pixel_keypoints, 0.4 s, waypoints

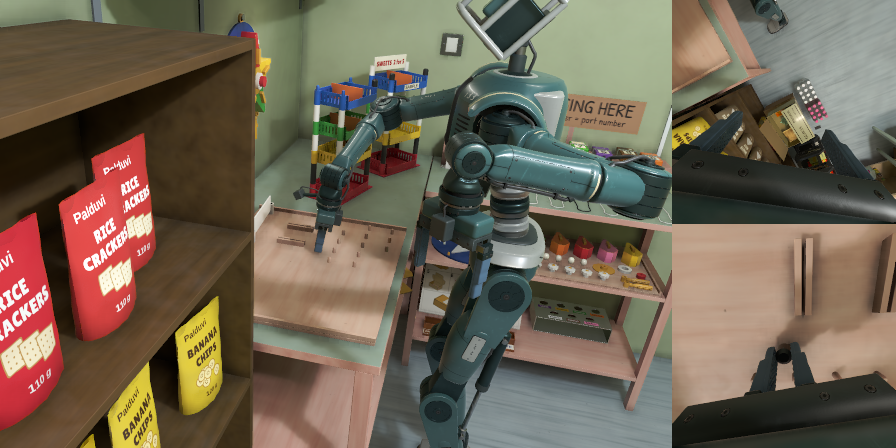R -48 60 1592, -20 88 42, 3 -42 91, 20. L 185 83 956, -7 90 43, 63 37 -68, 110. Base. Camera 1580, 7 -90 -42

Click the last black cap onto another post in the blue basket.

R498394518489455521489451514 L621475500 B500500500
